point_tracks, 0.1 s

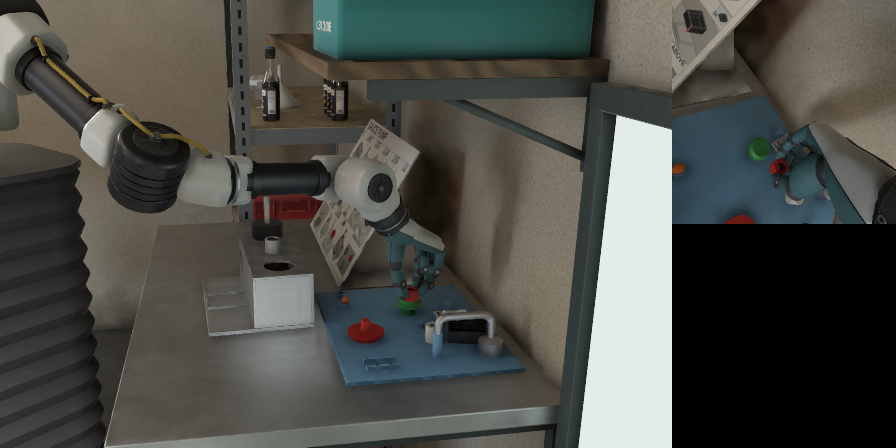R 126 107 1185, 1 96 28, 83 -16 53, 17, tips 14 30 125, 24 62 126, 6 62 125, -10 41 61, -21 40 55. Base. Camera 517, 0 -96 -29
0: (412.3, 218.0, 1.152)
1: (401.9, 289.7, 1.176)
2: (419.1, 285.1, 1.195)
3: (0.014, 0.030, 0.125)
4: (0.024, 0.062, 0.126)
5: (0.006, 0.062, 0.125)
6: (-0.010, 0.041, 0.061)
7: (-0.021, 0.040, 0.055)
base: (0.000, 0.000, 0.000)

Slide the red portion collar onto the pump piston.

0: (389.9, 197.1, 1.180)
1: (383.5, 266.6, 1.209)
2: (393.7, 264.3, 1.220)
3: (0.016, 0.043, 0.121)
4: (0.023, 0.055, 0.124)
5: (0.006, 0.057, 0.124)
6: (-0.010, 0.041, 0.058)
7: (-0.020, 0.041, 0.054)
